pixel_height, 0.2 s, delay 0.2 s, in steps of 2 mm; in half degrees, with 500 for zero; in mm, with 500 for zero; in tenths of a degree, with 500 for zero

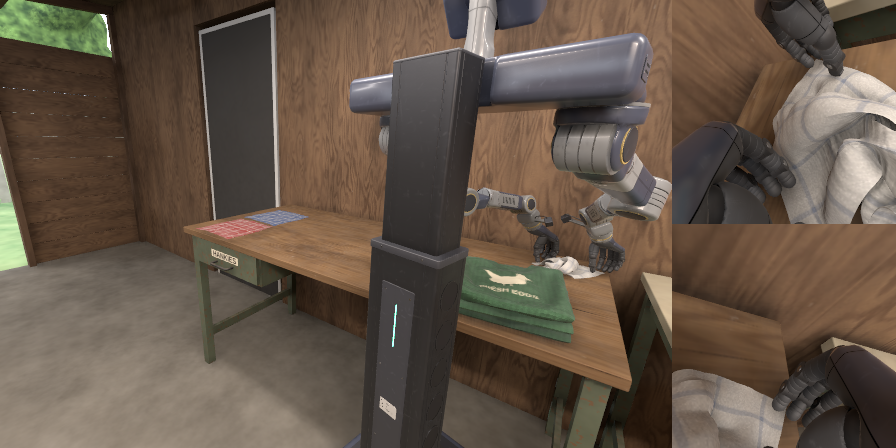R 932 421 1036, 2 100 1, 92 -2 39, 30, tips 15 25 124, 21 69 125, 4 70 125, -12 70 122, -28 72 110. L 794 420 1118, 2 100 0, -99 2 -13, 30, tips 15 -25 124, 21 -69 125, 4 -70 125, -13 -70 122, -28 -72 110. Base. Camera 1243, 1 26 97, 100 -2 0

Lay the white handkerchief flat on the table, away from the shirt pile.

R596270406500500500499t500502500i500499500m500499500r500495500l500495500 L542260406500500500501t500501500i500500500m500499500r500500500l500499500 B500500500
